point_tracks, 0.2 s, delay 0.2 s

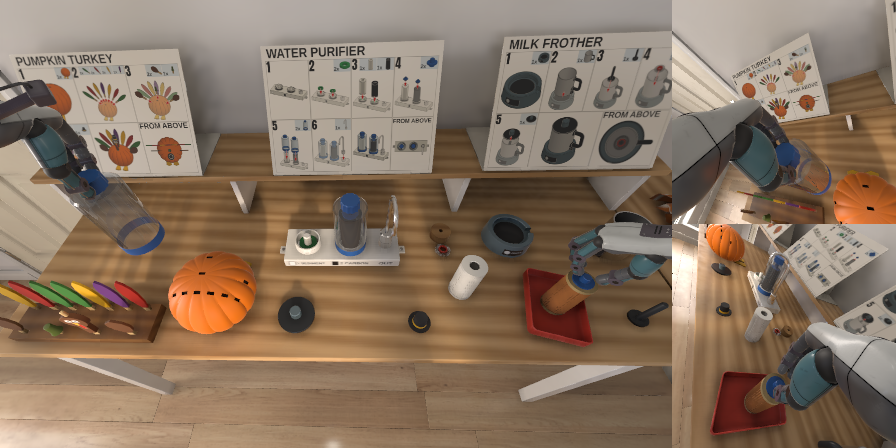R 534 100 624, 4 61 79, -74 -51 43, 22, tips 22 37 153, 30 78 154, 6 80 154. L -428 -77 511, 4 61 79, 46 69 -56, 37, tips 22 -29 153, 30 -88 155, 5 -84 154. Camera 741, -4 -62 -79
0: (635.4, 237.8, 0.529)
1: (603.3, 276.9, 0.615)
2: (580.9, 265.2, 0.633)
3: (0.022, 0.037, 0.153)
4: (0.030, 0.078, 0.154)
5: (0.006, 0.080, 0.154)
10: (22.2, 114.3, 0.416)
11: (83.1, 188.0, 0.495)
12: (83.5, 167.6, 0.527)
13: (0.022, -0.029, 0.153)
14: (0.030, -0.088, 0.155)
15: (0.005, -0.084, 0.154)

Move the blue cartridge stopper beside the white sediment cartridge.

0: (630.9, 241.0, 0.537)
1: (600.0, 279.2, 0.623)
2: (577.8, 267.5, 0.641)
3: (0.021, 0.036, 0.153)
4: (0.030, 0.080, 0.155)
10: (21.8, 113.9, 0.415)
11: (82.9, 184.9, 0.499)
12: (83.2, 169.9, 0.522)
13: (0.025, -0.059, 0.144)
14: (0.029, -0.065, 0.148)
15: (0.005, -0.079, 0.153)
